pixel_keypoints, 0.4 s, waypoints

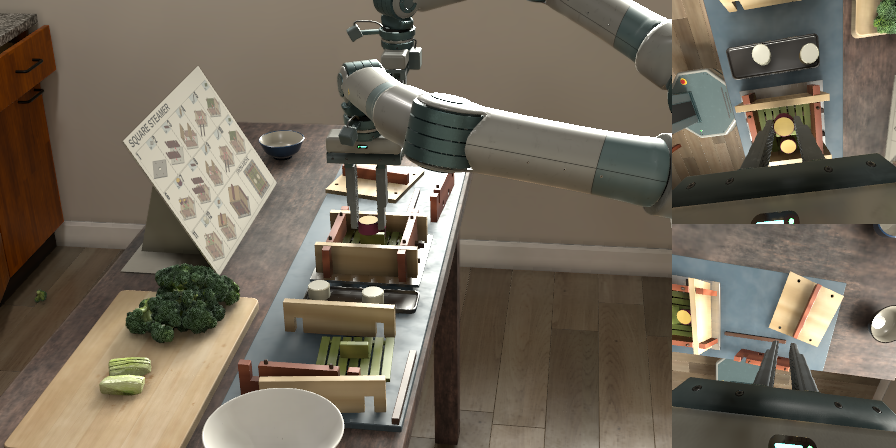R 128 -197 2246, 5 90 44, 20 -44 88, 20. L 58 -6 1994, 5 90 44, -98 -4 19, 36. Base. Camera 976, -5 -90 -44

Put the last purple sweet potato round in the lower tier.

R561267500 L528403501517495501546496501 B500500500
